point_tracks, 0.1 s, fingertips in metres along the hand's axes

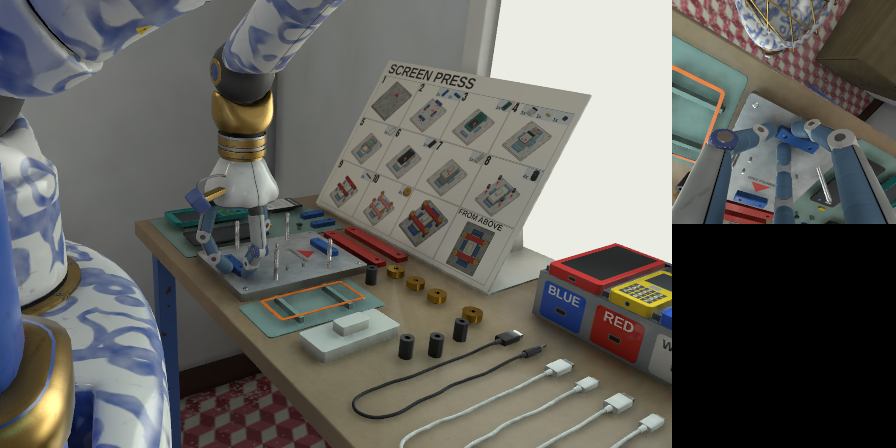R -126 52 796, -7 92 38, -56 -35 75, 21, tips 0 -18 146, 16 9 146, -16 9 147. Base. Camera 359, 6 -94 -35
0: (241.0, 176.5, 0.750)
1: (247.3, 268.4, 0.780)
2: (233.9, 256.3, 0.811)
3 thumb: (0.000, -0.018, 0.146)
4 index: (0.016, 0.009, 0.146)
5 middle: (-0.016, 0.009, 0.147)
base: (0.000, 0.000, 0.000)

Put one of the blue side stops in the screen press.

0: (241.2, 164.0, 0.745)
1: (247.6, 257.1, 0.775)
2: (233.9, 245.3, 0.806)
4 index: (0.017, 0.009, 0.146)
